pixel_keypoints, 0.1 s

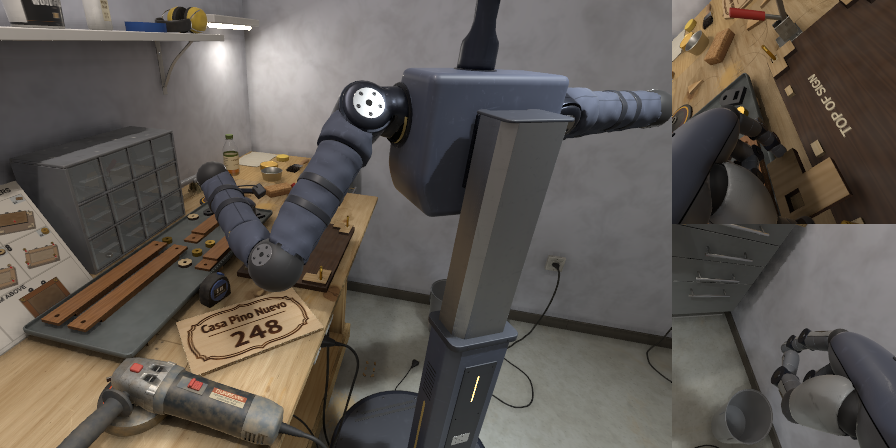R 557 -156 1369, -4 89 45, -46 -41 79, 0, tips 33 78 94, 29 109 122, 5 40 64, -10 38 59, -22 37 54. L -245 27 1017, -4 89 45, -23 43 -87, 39, tips 15 -10 124, 15 -83 125, 6 -45 63, -10 -42 56, -22 -41 51. Base. Camera 586, 4 -89 -45

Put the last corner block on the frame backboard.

R657387500t500500500i500500500r500500500l500501500 L409457501408523507415512494t500487499i501511499m500500500r500500500l501501501 B500500500
